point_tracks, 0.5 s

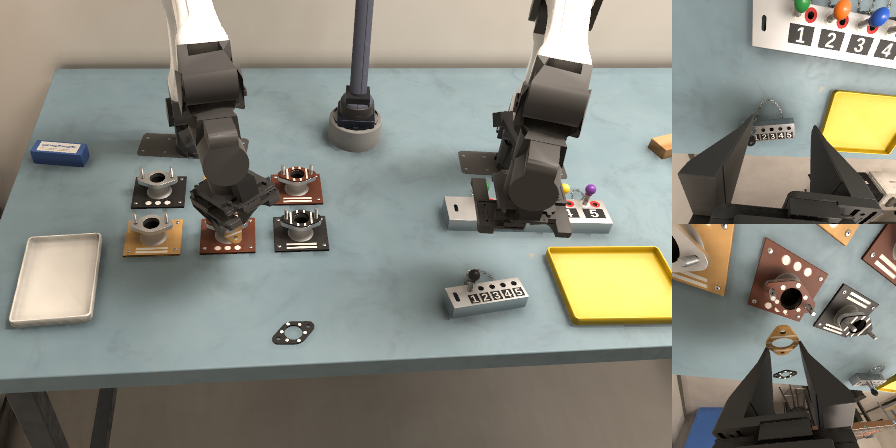R -159 -1 1034, 17 79 59, 74 -50 45, 38. L 254 -12 1028, -4 70 72, 100 5 0, 75. Camera 793, 6 -73 -68
0: (206.3, 154.8, 0.963)
1: (213.3, 232.2, 1.021)
2: (244.6, 212.8, 1.047)
10: (523.9, 153.1, 0.942)
11: (536.7, 216.6, 1.028)
12: (473.2, 213.1, 1.028)

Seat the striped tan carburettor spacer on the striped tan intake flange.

0: (202.4, 146.9, 0.967)
1: (201.3, 221.0, 1.030)
2: (232.0, 211.8, 1.045)
10: (523.9, 153.1, 0.942)
11: (536.6, 216.6, 1.028)
12: (473.1, 213.2, 1.028)
